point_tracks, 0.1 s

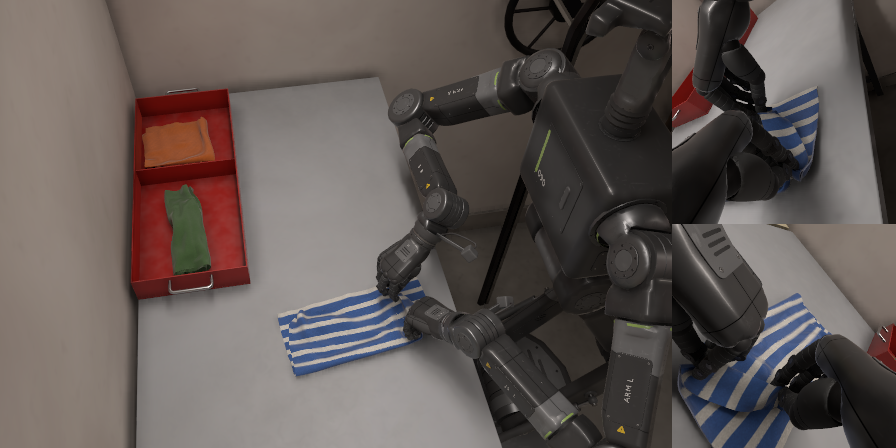R 133 147 1397, -6 65 76, -82 40 -41, 0, tips 12 52 119, 24 57 126, 2 58 127, -13 48 121, -27 50 110. L 189 222 1368, -8 54 84, 61 69 -38, 0, tips 14 -52 121, 23 -55 127, 2 -52 127, -13 -47 121, -28 -49 109. Base. Camera 1234, 0 -62 -79
0: (404.2, 257.3, 1.306)
1: (400.0, 289.0, 1.401)
2: (392.8, 293.1, 1.393)
3: (0.012, 0.052, 0.119)
4: (0.024, 0.057, 0.126)
5: (0.002, 0.058, 0.127)
6: (-0.013, 0.048, 0.121)
7: (-0.027, 0.050, 0.110)
10: (436.3, 303.1, 1.267)
11: (427.5, 331.3, 1.364)
12: (421.2, 324.2, 1.372)
13: (0.014, -0.052, 0.121)
14: (0.023, -0.055, 0.127)
15: (0.002, -0.052, 0.127)
16: (-0.013, -0.047, 0.121)
17: (-0.028, -0.049, 0.109)
base: (0.000, 0.000, 0.000)

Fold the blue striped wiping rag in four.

0: (409.2, 256.4, 1.316)
1: (404.8, 288.0, 1.411)
2: (397.0, 291.2, 1.405)
3: (0.020, 0.077, 0.103)
4: (0.020, 0.033, 0.115)
5: (0.004, 0.042, 0.119)
10: (436.2, 303.2, 1.267)
11: (427.4, 331.3, 1.364)
12: (421.1, 324.2, 1.372)
13: (0.021, -0.082, 0.101)
14: (0.018, -0.026, 0.113)
15: (0.005, -0.038, 0.118)
